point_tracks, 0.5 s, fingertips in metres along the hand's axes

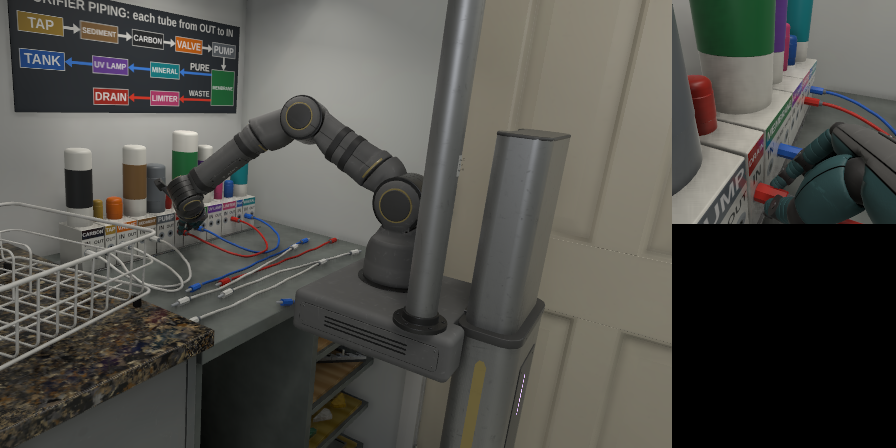R -388 15 1333, -60 59 54, 57 -17 81, 0, tips 9 32 104, 13 51 106, 6 38 53. Base. Camera 447, 9 -96 -26
0: (204.3, 200.2, 1.268)
1: (179.2, 229.7, 1.325)
2: (185.6, 228.3, 1.341)
3 thumb: (0.009, 0.032, 0.104)
4 index: (0.013, 0.051, 0.106)
5 middle: (0.006, 0.038, 0.053)
base: (0.000, 0.000, 0.000)

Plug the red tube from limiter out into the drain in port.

0: (201.7, 200.3, 1.269)
1: (175.9, 229.6, 1.324)
2: (182.1, 228.3, 1.341)
3 thumb: (0.016, 0.065, 0.086)
4 index: (0.021, 0.013, 0.083)
5 middle: (0.006, 0.038, 0.052)
